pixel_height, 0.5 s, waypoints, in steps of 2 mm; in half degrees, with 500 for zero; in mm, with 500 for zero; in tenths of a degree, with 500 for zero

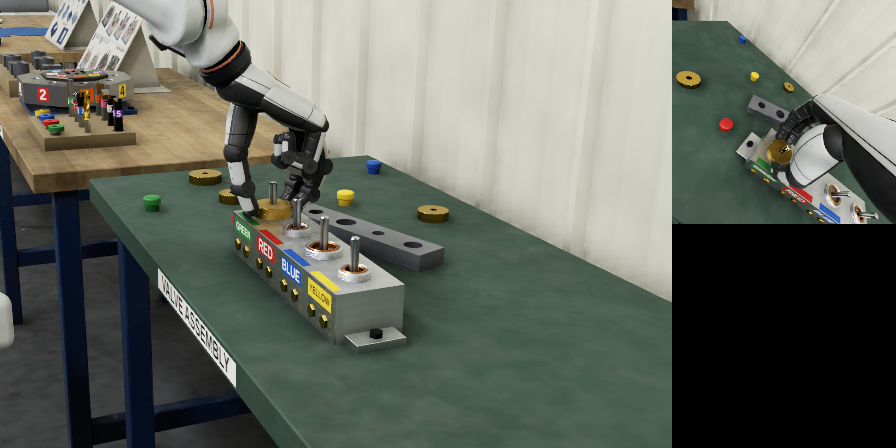R -73 343 1159, -1 100 1, 84 0 54, 43, tips 18 32 176, 34 95 178, 9 97 178, -14 58 81, -31 59 74. Base. Camera 1275, 1 31 95, 100 -3 0

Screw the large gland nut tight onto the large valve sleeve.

R273199465499528500484t508532492i498486496m499483494r499502499l500500499 B500500500
